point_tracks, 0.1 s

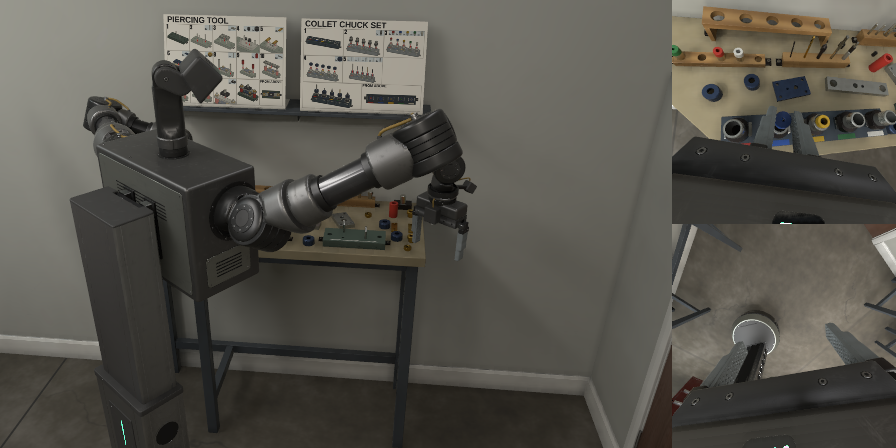R 239 51 1458, -2 89 46, 73 33 -60, 110. L -433 -99 2073, 22 37 90, 94 17 -30, 22. Base. Camera 1032, 1 -89 -46
0: (441.1, 198.8, 1.403)
1: (413.9, 235.5, 1.497)
2: (459.7, 254.6, 1.419)
10: (190.5, 178.0, 1.964)
11: (211.4, 194.5, 2.066)
12: (200.3, 192.5, 2.079)
base: (0.000, 0.000, 0.000)

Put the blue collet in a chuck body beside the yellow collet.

0: (440.6, 198.3, 1.402)
1: (413.5, 235.1, 1.497)
2: (459.3, 254.1, 1.419)
10: (190.7, 180.1, 1.966)
11: (208.6, 196.0, 2.072)
12: (203.4, 195.0, 2.078)
